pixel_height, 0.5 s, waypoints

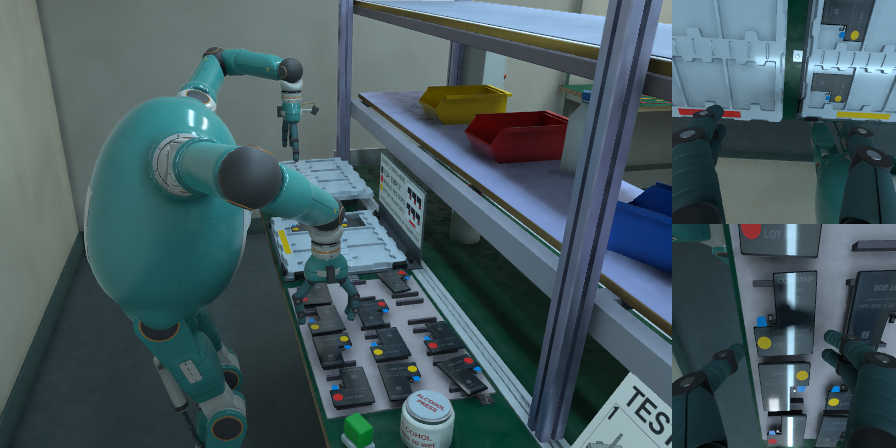R -12 666 1030, 1 100 1, 97 -1 26, 86, tips 0 -52 145, 12 52 147, -12 51 147. L -127 498 1678, 0 100 1, 23 1 -97, 126, tips 0 75 145, 12 -74 147, -12 -74 147. Base. Camera 709, 1 40 91, 100 -1 0

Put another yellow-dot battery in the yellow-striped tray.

R325322022500500499499t500499500i500500500m500500500 L291148211t500500501i500500500m500501500 B500500500
